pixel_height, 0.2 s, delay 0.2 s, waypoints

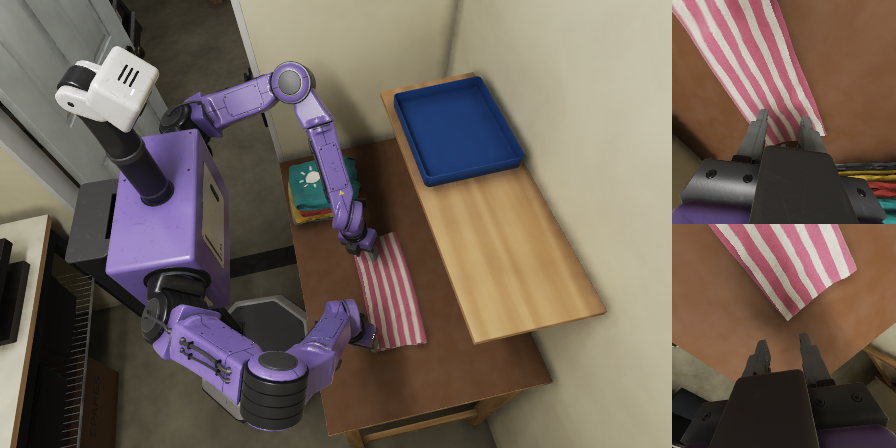R -22 1135 337, 21 98 2, 93 -19 -31, 40. L -8 1136 594, 21 98 0, -88 19 43, 40. Base. Camera 1223, -7 85 52, 100 8 0

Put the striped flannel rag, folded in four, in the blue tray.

R369328088500491500500 L366253087500500500500 B500500459
